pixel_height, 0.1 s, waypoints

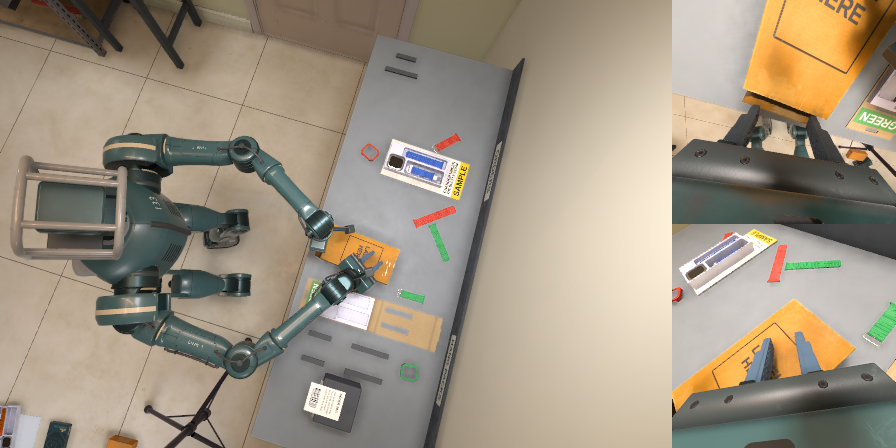R 124 1187 105, 62 62 49, 62 0 -79, 31. L -45 1190 172, -1 100 -4, -20 -4 -98, 66. Base. Camera 1243, 0 98 18, 100 0 0

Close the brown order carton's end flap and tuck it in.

R373259039497500504500 L321238048500501501500 B500500500
